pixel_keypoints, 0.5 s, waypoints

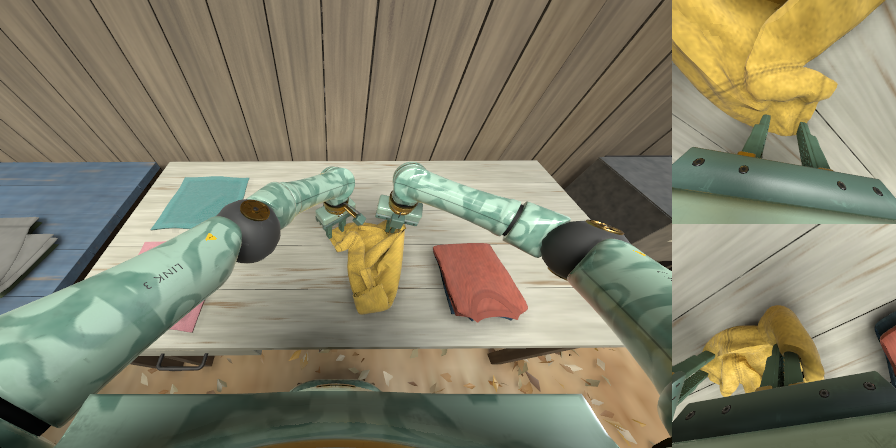R 164 12 673, -1 50 87, 97 22 -12, 4. L -2 23 726, -2 60 80, -82 45 -36, 38. Base. Head 0 52. Camera 1381, 0 -61 -79

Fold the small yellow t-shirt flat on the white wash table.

R563470502550503500555505502 L499476502495516507503509495 B500500500
